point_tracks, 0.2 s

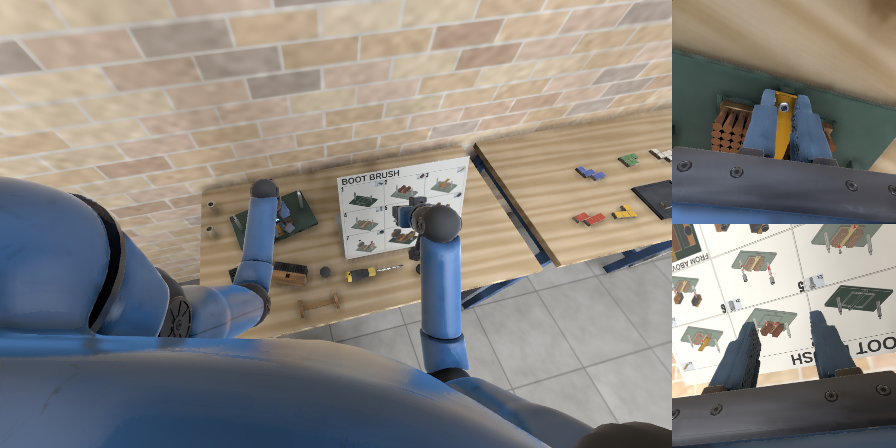R 192 -35 742, -4 -16 99, -100 4 -3, 48. L -201 24 952, 0 51 86, -85 46 -28, 18. Base. Head 17 59. Camera 875, 0 -51 -86
0: (420.0, 216.1, 0.624)
1: (417.1, 209.7, 0.743)
2: (392.5, 210.8, 0.741)
10: (271.3, 211.0, 0.849)
11: (273.2, 232.3, 0.947)
12: (282.9, 227.3, 0.957)
base: (0.000, 0.000, 0.000)
head: (0.292, 1.036)

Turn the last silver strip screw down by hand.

0: (419.9, 216.1, 0.624)
1: (417.1, 209.7, 0.743)
2: (392.5, 210.8, 0.741)
10: (271.2, 210.9, 0.849)
11: (274.7, 233.7, 0.943)
12: (281.3, 225.7, 0.960)
